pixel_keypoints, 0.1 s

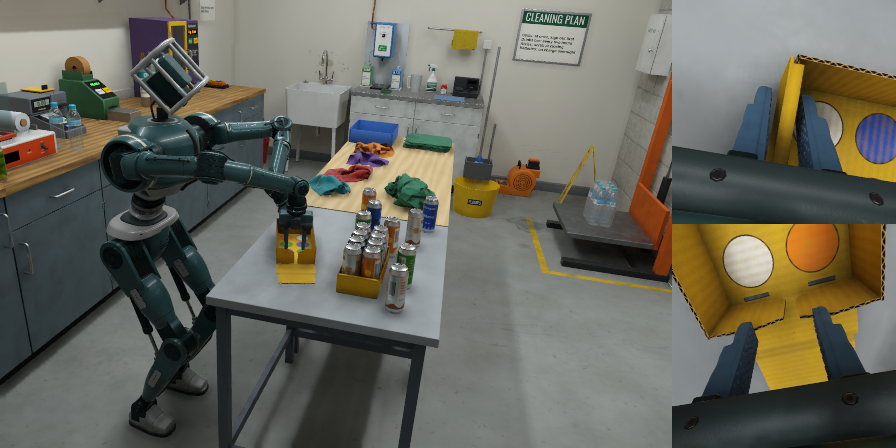R -139 72 1784, -7 92 38, 99 4 9, 45. L -124 7 2042, 54 75 38, 9 40 -91, 21. Base. Camera 1659, 7 -92 -39

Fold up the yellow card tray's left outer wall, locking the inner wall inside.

R460481500 L449466500467503503467499497
